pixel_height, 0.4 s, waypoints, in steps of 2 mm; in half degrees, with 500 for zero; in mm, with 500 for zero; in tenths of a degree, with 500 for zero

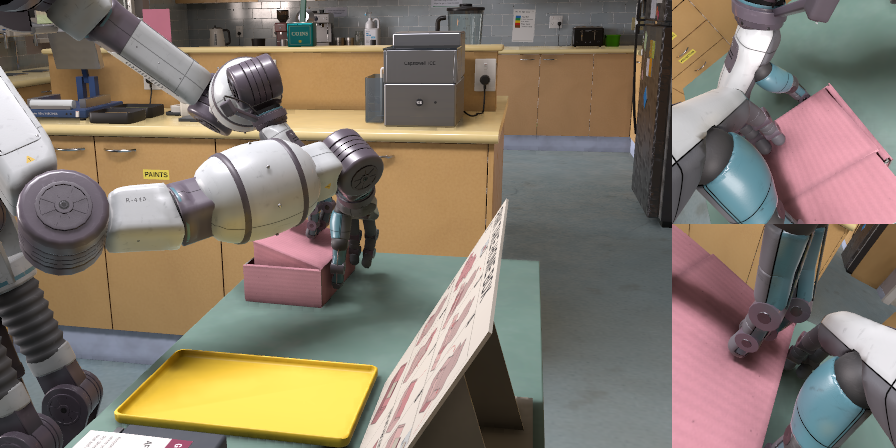R 15 448 1363, -10 99 5, 34 -2 94, 98, tips 21 -2 153, 30 118 155, 6 117 154. L -104 365 1405, -25 97 8, -92 -26 30, 102, tips 21 3 154, 30 -119 155, 6 -119 155. Base. Camera 1269, 0 26 97, 100 2 0

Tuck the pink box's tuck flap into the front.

R348266411500500500499t500500500i499500500m500500500 L278229442493499476507t500504500i500498500m500497500 B500500500
